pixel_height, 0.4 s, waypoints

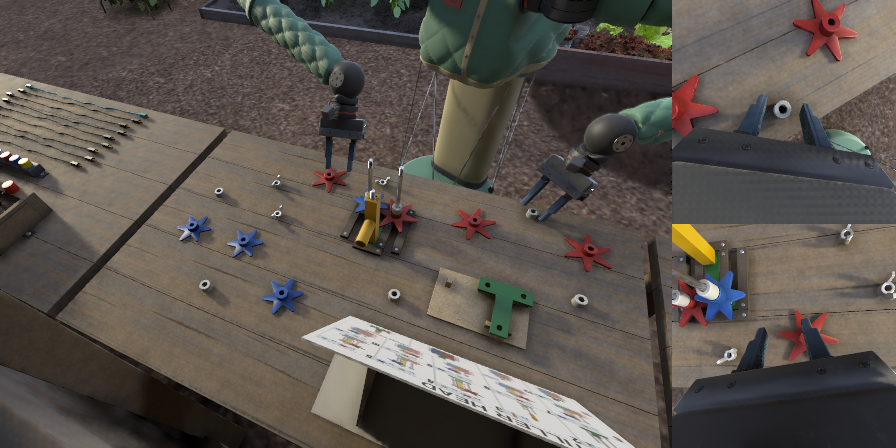R -29 631 686, -14 83 -54, -97 0 25, 47. L 443 671 548, -50 83 -24, -44 0 90, 46. Camera 698, -5 79 61, 100 6 0

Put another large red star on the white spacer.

R328167039500507500500 L534208027
